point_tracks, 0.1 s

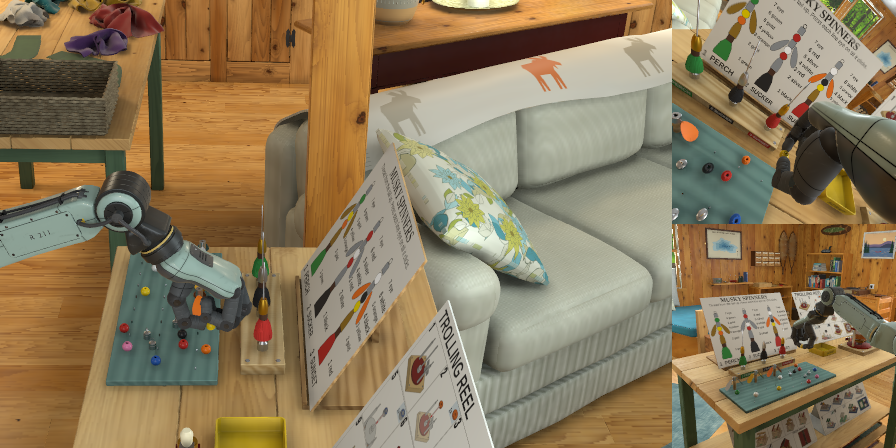R -191 164 1651, -5 89 45, 100 1 9, 3, tips 22 39 128, 24 70 131, 8 52 82, -13 50 72. Camera 1865, 5 -89 -45
0: (210.6, 261.7, 1.597)
1: (203.6, 329.9, 1.650)
2: (218.4, 329.9, 1.652)
3: (0.022, 0.039, 0.128)
4: (0.024, 0.070, 0.131)
5: (0.008, 0.052, 0.082)
6: (-0.013, 0.050, 0.072)

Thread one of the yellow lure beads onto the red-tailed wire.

0: (230.0, 234.5, 1.585)
1: (223.3, 304.0, 1.639)
2: (236.5, 303.9, 1.641)
3: (0.022, 0.042, 0.128)
4: (0.025, 0.067, 0.129)
